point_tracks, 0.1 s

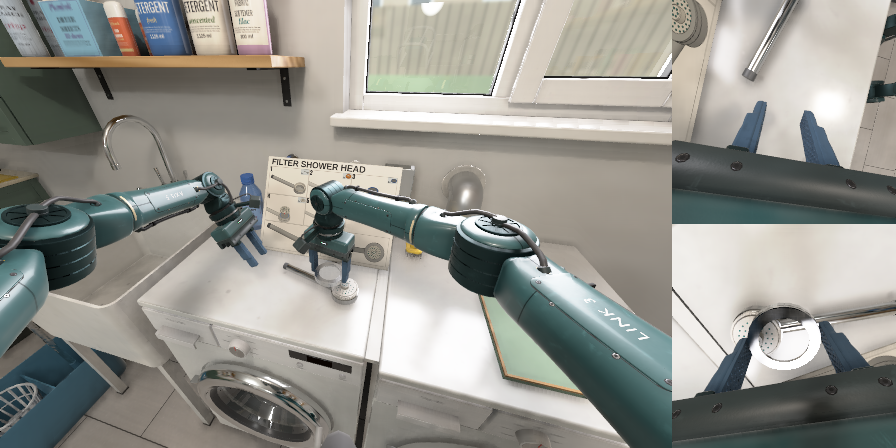R -16 120 616, 0 84 54, -89 -25 38, 76. L -209 85 644, 44 81 40, -22 53 -82, 40. Base. Camera 512, 0 -84 -55
0: (328.0, 231.7, 0.551)
1: (345.7, 276.8, 0.598)
2: (312.4, 264.4, 0.635)
10: (228.8, 218.3, 0.596)
11: (250.7, 262.5, 0.620)
12: (261.7, 248.2, 0.669)
base: (0.000, 0.000, 0.000)

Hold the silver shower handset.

0: (328.2, 231.7, 0.551)
1: (344.8, 276.4, 0.599)
2: (313.5, 264.7, 0.634)
10: (228.8, 218.3, 0.596)
11: (250.6, 262.6, 0.620)
12: (261.7, 248.2, 0.669)
base: (0.000, 0.005, -0.011)
